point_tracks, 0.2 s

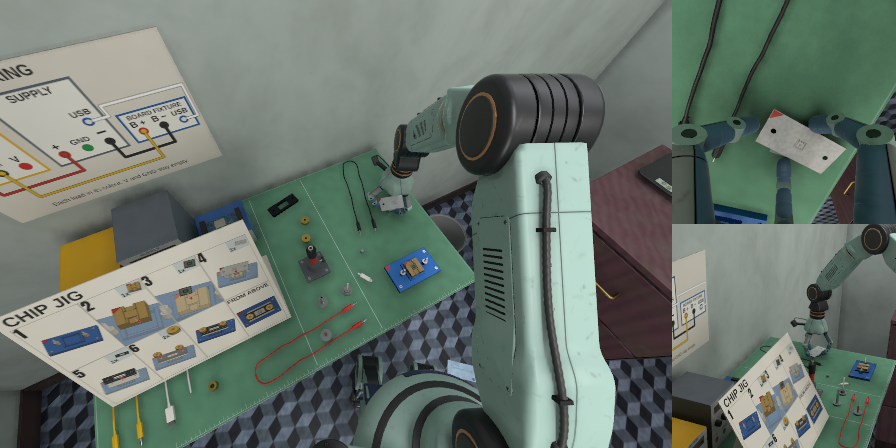R 165 -67 838, -6 51 86, 98 -13 14, 61, tips 0 -39 140, 34 20 140, -33 19 141. Base. Camera 709, 0 -49 -87
0: (397.2, 176.9, 0.735)
1: (375.0, 203.5, 0.833)
2: (399.5, 200.4, 0.844)
3: (0.000, -0.039, 0.140)
4: (0.034, 0.020, 0.140)
5: (-0.033, 0.019, 0.141)
base: (0.000, 0.000, 0.000)

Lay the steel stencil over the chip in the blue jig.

0: (396.9, 178.7, 0.739)
1: (374.8, 204.9, 0.836)
2: (399.3, 201.8, 0.848)
